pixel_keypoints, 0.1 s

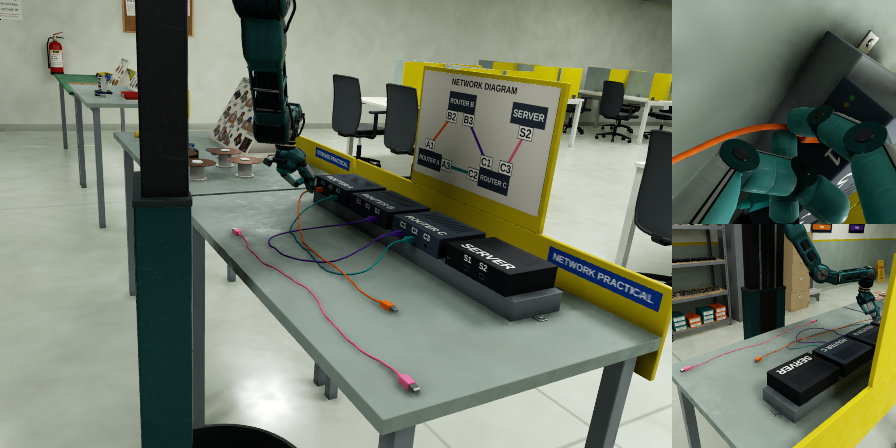R -84 -107 1771, 45 72 53, 75 -62 21, 15, tips 0 28 104, 10 6 153, -7 4 151. Base. Camera 1369, 7 -95 -30

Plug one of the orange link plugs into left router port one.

R454401501470450502475443500t500500500i493496497m499501499 B500500500
